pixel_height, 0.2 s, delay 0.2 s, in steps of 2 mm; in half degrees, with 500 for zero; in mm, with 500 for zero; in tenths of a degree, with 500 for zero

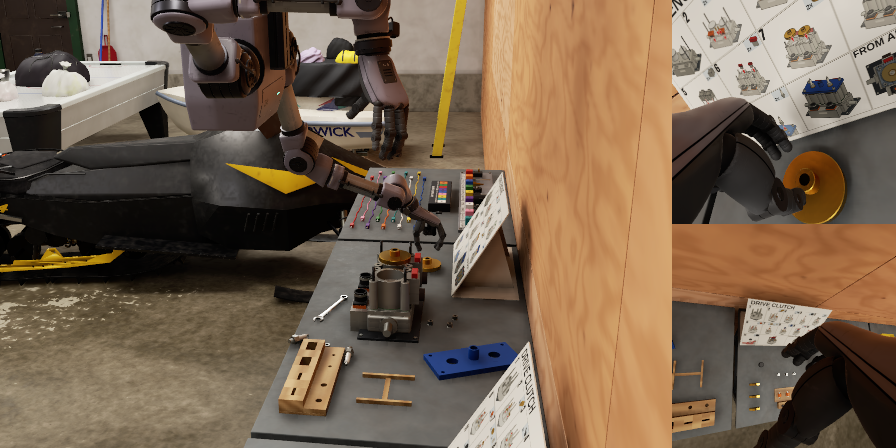R 58 302 1335, -36 89 29, 62 46 -64, 96, tips 15 -12 123, 26 105 124, 5 106 125, -16 106 122, -40 102 103. L 270 880 2252, 0 100 0, -98 0 -19, 42, tips 15 -18 124, 23 -75 126, 5 -75 125, -11 -40 66, -27 -38 60. Base. Camera 1753, -1 33 94, 100 2 0

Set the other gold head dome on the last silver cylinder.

R372131726t500500500 L427256420500500500491t500494500i499506500m500506500r500501501l500500500
